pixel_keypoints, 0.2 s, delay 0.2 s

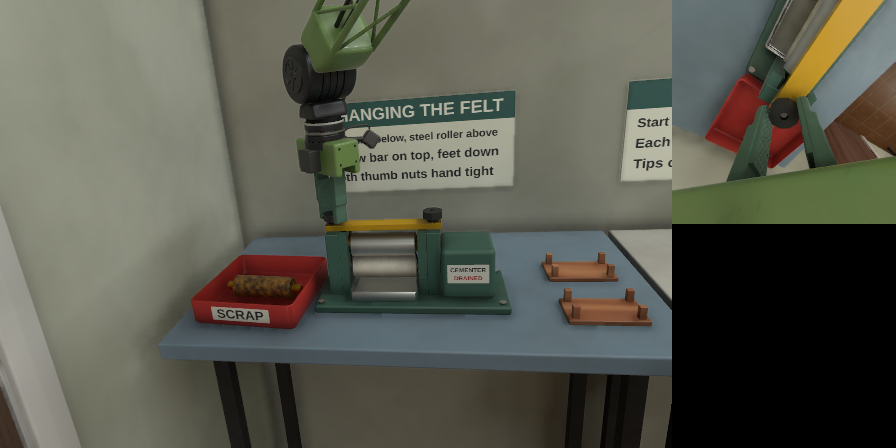R -4 -6 840, 9 94 33, 59 22 -78, 29. Base. Camera 411, -9 -94 -33

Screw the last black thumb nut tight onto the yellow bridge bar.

R489389500496489495496498506 B500500500
